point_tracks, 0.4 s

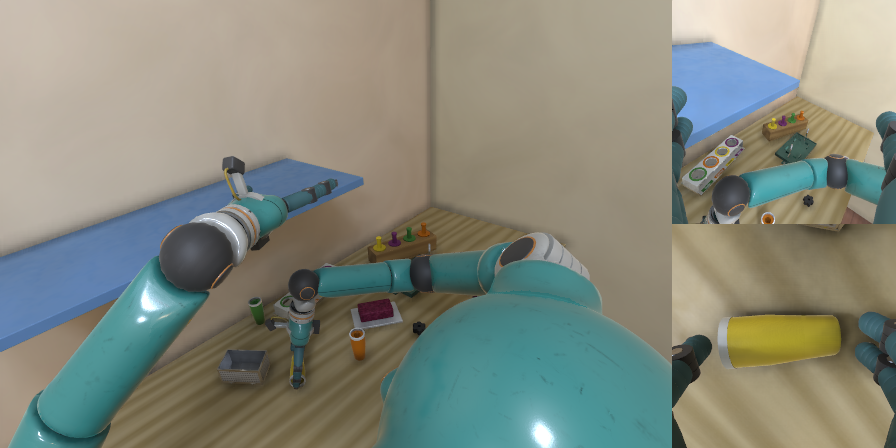R -98 351 913, -11 91 40, -7 -41 91, 102, tips 0 -60 145, 12 59 147, -12 59 146. L -80 -52 587, 28 -37 89, 94 -11 -34, 126, tips 0 75 145, 12 -74 147, -12 -74 147. Base. Camera 745, -12 -88 -45
0: (299.6, 324.2, 0.864)
1: (295.5, 381.8, 0.857)
2: (296.8, 344.7, 0.968)
3: (0.000, -0.060, 0.145)
4: (0.012, 0.059, 0.147)
5: (-0.012, 0.059, 0.146)
10: (249.7, 217.1, 0.480)
11: (327.6, 184.4, 0.562)
12: (247.3, 196.8, 0.611)
13: (0.000, 0.075, 0.145)
14: (0.012, -0.074, 0.147)
15: (-0.012, -0.074, 0.147)
base: (0.000, 0.000, 0.000)

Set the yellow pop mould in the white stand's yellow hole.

0: (292.9, 315.2, 0.856)
1: (297.5, 369.6, 0.858)
2: (291.0, 342.2, 0.945)
3: (0.000, -0.048, 0.145)
4: (0.012, 0.046, 0.147)
5: (-0.012, 0.046, 0.146)
10: (249.7, 217.0, 0.480)
11: (327.7, 184.3, 0.562)
12: (247.3, 196.7, 0.611)
